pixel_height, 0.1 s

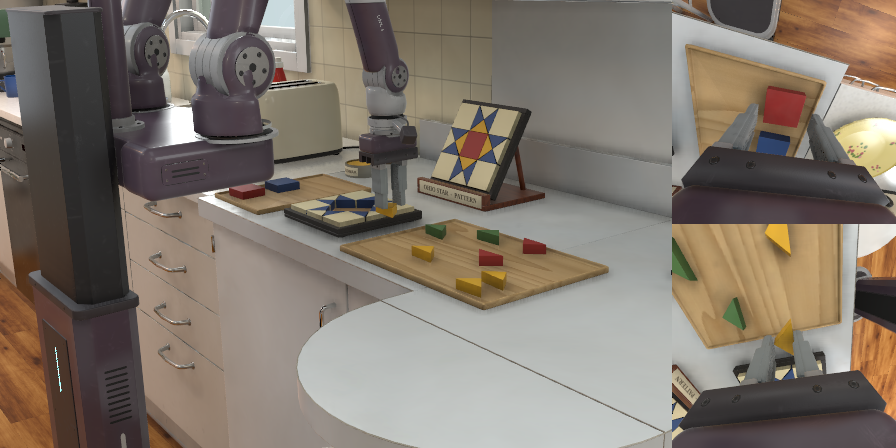R 82 419 1630, 1 100 -1, -85 1 -52, 28. L -215 441 2003, 1 100 0, -60 0 80, 70. Base. Camera 499, -1 27 96, 100 4 0

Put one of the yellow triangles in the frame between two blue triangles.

R382191080500499502497 L245171058500500500500 B500500500
